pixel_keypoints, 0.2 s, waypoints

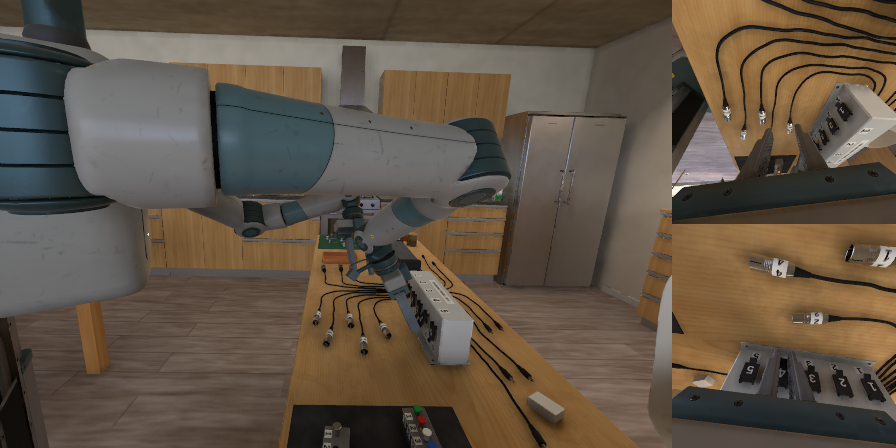R 197 256 767, 43 88 20, -2 -21 98, 14. L 82 144 910, 14 92 -37, 96 -4 28, 40. Base. Camera 453, 3 -98 -21

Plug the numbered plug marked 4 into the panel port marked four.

R563577492573646499571637489 L519516496535570494517572495 B500500500
